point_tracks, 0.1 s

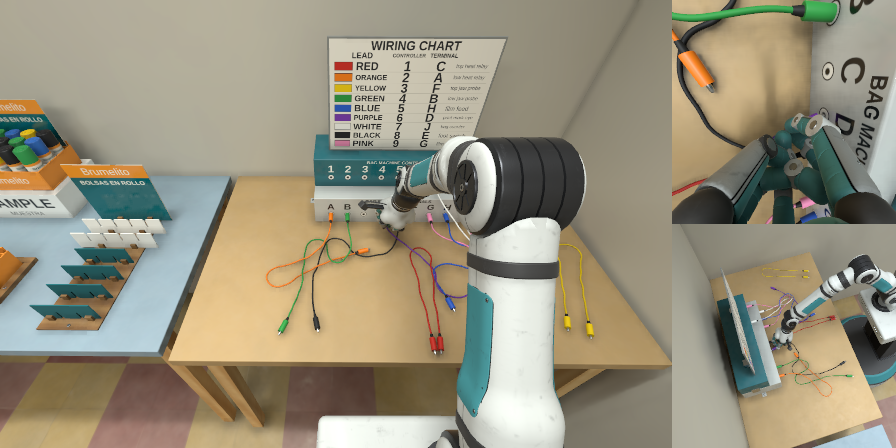R 159 8 956, -10 42 90, 84 -46 30, 17, tips 0 24 106, 14 -5 147, 9 11 148, 5 -9 127, 23 9 80. Base. Head 0 45. Camera 1557, 0 -71 -71
0: (397.8, 207.3, 0.848)
1: (382.2, 228.3, 0.950)
2: (391.6, 222.8, 0.962)
3: (0.000, 0.024, 0.106)
4: (0.014, -0.005, 0.147)
5: (0.009, 0.011, 0.148)
6: (0.005, -0.009, 0.127)
7: (0.023, 0.009, 0.080)
base: (0.000, 0.000, 0.000)
head: (0.001, 0.785)

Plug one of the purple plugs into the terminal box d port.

0: (396.4, 206.0, 0.848)
1: (379.8, 227.9, 0.949)
2: (392.8, 221.1, 0.963)
3: (0.000, 0.028, 0.100)
4: (0.020, 0.002, 0.148)
5: (0.017, 0.008, 0.149)
6: (0.011, -0.016, 0.114)
7: (0.020, 0.007, 0.092)
